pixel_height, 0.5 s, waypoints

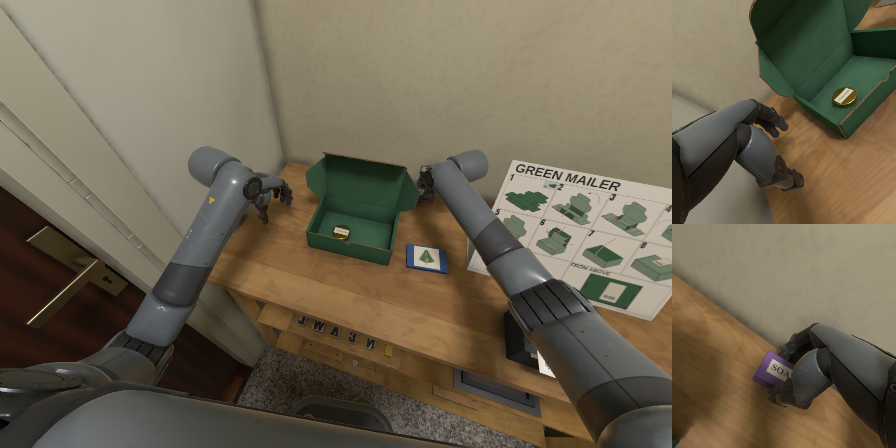R 280 556 599, -17 98 4, 18 -1 98, 46, tips 17 16 124, 26 78 125, 6 79 124, -15 78 121. L -162 490 462, -1 100 -1, -50 -1 -87, 69, tips 16 -4 124, 27 -89 125, 6 -90 125, -16 -90 121. Base. Head 8 50. Camera 617, 0 77 64, 100 0 0

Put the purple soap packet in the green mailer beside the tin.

R430185119499498497486t501512499i499493499m500498500r500498500 L275208127500500500501t500500500i500500500m500500500r500500500 B500500500 E501500
